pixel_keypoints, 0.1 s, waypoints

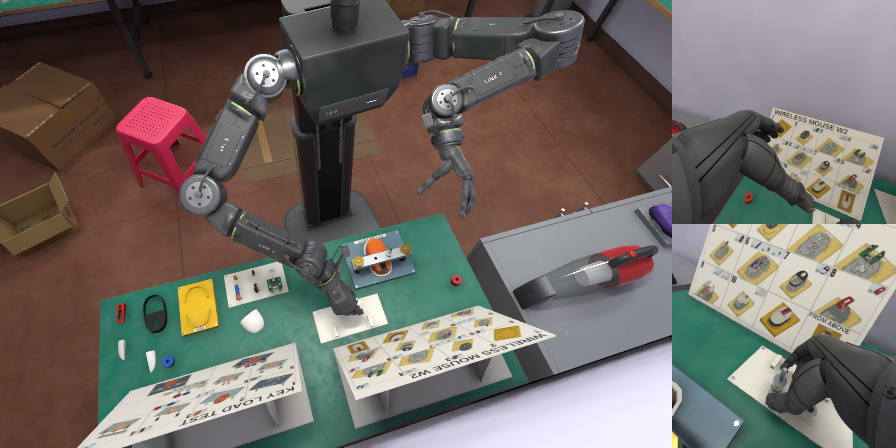R 56 212 1016, 37 32 87, 40 79 -46, 21, tips 12 16 104, 13 63 105, 5 37 62, -8 34 55, -18 33 50. L 220 -47 788, -42 87 26, -81 -49 33, 81, tips 13 10 103, 18 -89 104, 3 -89 105, -11 -90 102, -24 -88 86. Base. Camera 1028, 0 -50 -87

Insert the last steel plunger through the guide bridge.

R504605500517608498522624502t500506500i500494500m500500500r500500500l500500500 L633386500 B500500499
